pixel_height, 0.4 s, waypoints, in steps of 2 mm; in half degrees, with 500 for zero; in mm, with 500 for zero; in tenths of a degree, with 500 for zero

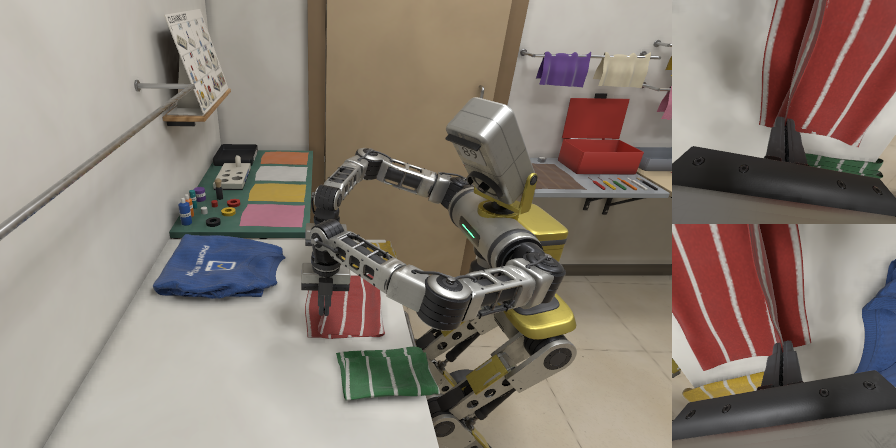R -19 685 1018, -4 100 0, -100 -4 -4, 2. L -15 686 823, -3 100 0, 100 3 3, 2. Base. Camera 1526, 1 48 88, 100 -2 0

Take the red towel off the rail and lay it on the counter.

R318271407500500498498 L317317407500500498498 B500500500
